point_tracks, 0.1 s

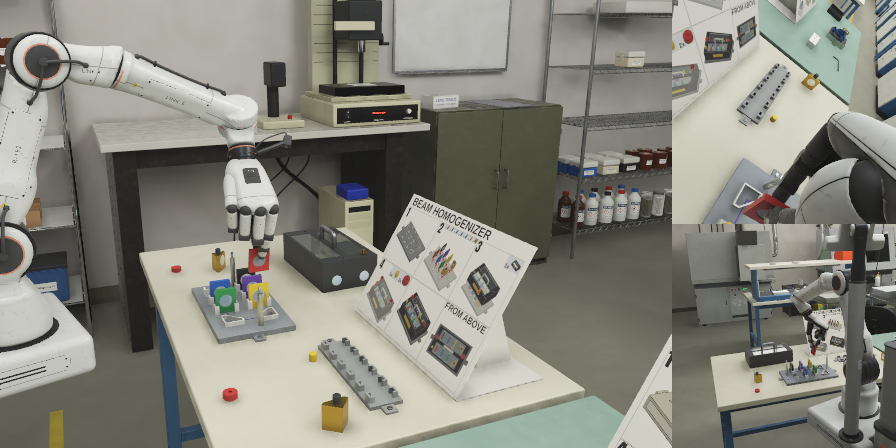R -168 52 1434, -8 91 41, 36 41 -84, 0, tips 21 53 177, 23 79 178, 9 63 95, -14 59 84, -30 58 76. Camera 625, 0 -96 -29
0: (260.2, 196.4, 1.384)
1: (257.4, 244.9, 1.442)
2: (259.8, 248.9, 1.425)
3: (0.021, 0.053, 0.177)
4: (0.023, 0.079, 0.178)
5: (0.009, 0.063, 0.095)
6: (-0.014, 0.059, 0.084)
7: (-0.030, 0.058, 0.076)

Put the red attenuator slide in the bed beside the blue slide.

0: (243.5, 195.0, 1.418)
1: (240.1, 241.6, 1.478)
2: (242.2, 245.7, 1.462)
3: (0.022, 0.058, 0.175)
4: (0.024, 0.073, 0.177)
5: (0.009, 0.062, 0.095)
